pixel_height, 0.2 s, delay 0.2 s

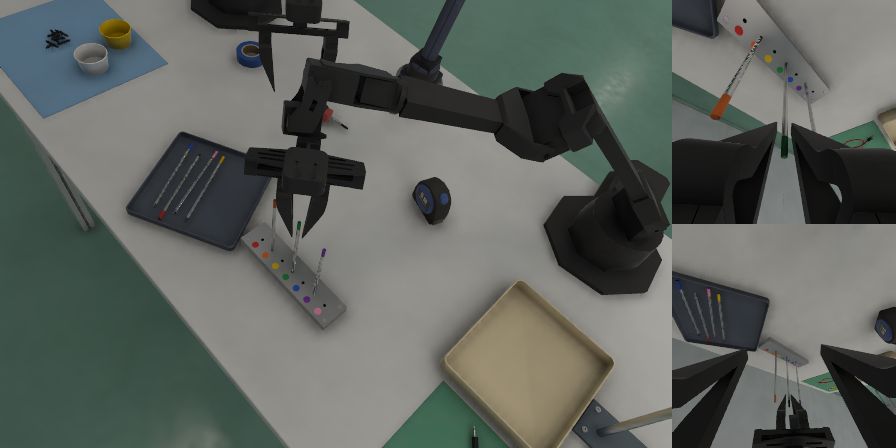R 10 547 603, 3 84 -54, 100 0 6, 66. L 26 567 346, -3 87 -50, 100 -1 -7, 13. Camera 713, 11 84 53, 99 -14 0

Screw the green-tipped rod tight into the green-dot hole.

R295085167500500500500 L296231140501533498487
